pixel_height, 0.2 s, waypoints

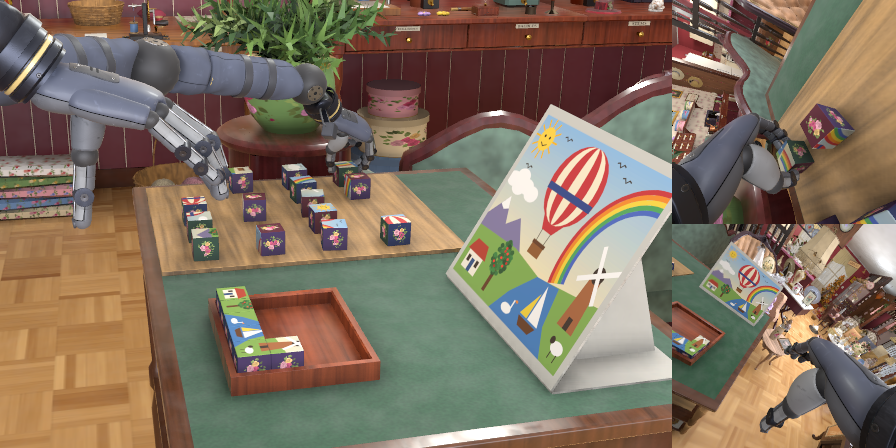R -159 265 773, 20 98 5, 95 -21 24, 96, tips 15 -12 123, 21 106 124, 4 106 125, -13 107 122, -28 104 102. L 30 532 1765, -14 90 42, -95 0 -31, 39, tips 15 -18 125, 24 -72 126, 6 -72 126, -10 -41 66, -21 -39 59. Camera 578, 1 35 94, 100 -2 0

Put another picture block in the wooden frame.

R148197313 L346163049500500500484t500496500i500504500m500504500r500500499l500500500
